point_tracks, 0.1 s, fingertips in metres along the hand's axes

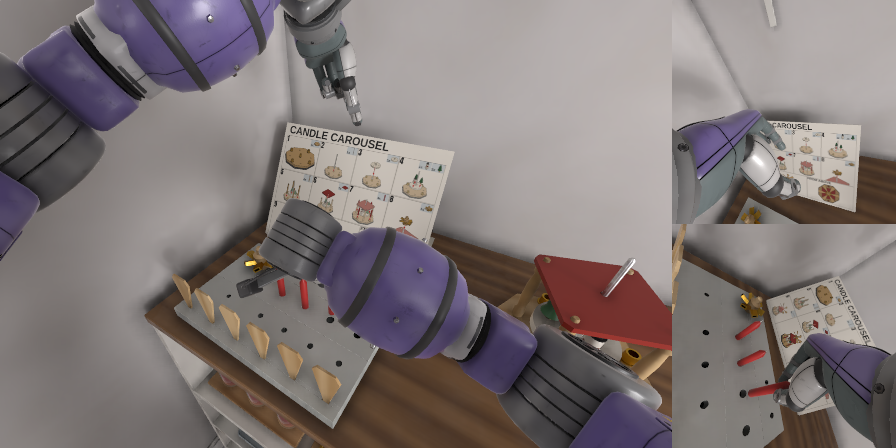R -9 101 521, 33 71 62, -22 -58 79, 2, tips 15 34 124, 16 58 125, 7 44 68, -10 40 59. L 26 -180 473, 32 74 59, 11 59 -80, 32, tips 15 -15 124, 15 -80 126, 6 -44 74, -10 -40 66. Base. Head 9 36. Camera 1315, 0 -81 -59
0: (302.1, 233.5, 0.447)
1: (330.9, 286.2, 0.512)
2: (328.3, 277.0, 0.530)
3 thumb: (0.015, 0.034, 0.124)
4 index: (0.016, 0.058, 0.125)
5 middle: (0.007, 0.044, 0.068)
6 ring: (-0.010, 0.040, 0.059)
10: (325.2, 21.9, 0.402)
11: (354.0, 113.5, 0.453)
12: (348.9, 103.9, 0.494)
13 thumb: (0.015, -0.015, 0.124)
14 index: (0.015, -0.080, 0.126)
15 middle: (0.006, -0.044, 0.074)
16 ring: (-0.010, -0.040, 0.066)
base: (0.000, 0.000, 0.000)
head: (0.155, 0.633)

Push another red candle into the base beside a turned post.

0: (320.0, 206.3, 0.443)
1: (346.7, 262.7, 0.509)
2: (343.9, 254.9, 0.524)
3 thumb: (0.016, 0.045, 0.120)
4 index: (0.018, 0.048, 0.122)
5 middle: (0.007, 0.044, 0.065)
6 ring: (-0.010, 0.041, 0.057)
10: (325.3, 22.0, 0.402)
11: (354.1, 113.5, 0.452)
12: (348.9, 103.9, 0.494)
13 thumb: (0.015, -0.014, 0.124)
15 middle: (0.006, -0.043, 0.074)
16 ring: (-0.010, -0.041, 0.066)
